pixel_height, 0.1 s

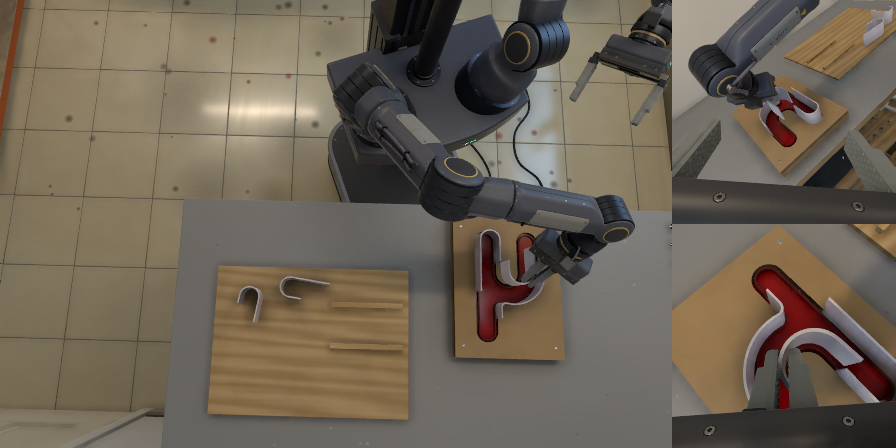R 423 1060 89, -36 83 -42, -76 0 64, 7. L 515 864 401, -44 41 -80, -69 42 60, 110. Base. Camera 1181, 0 98 19, 100 0 0

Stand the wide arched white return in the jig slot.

R529278120499502500493 L605105316500500500500
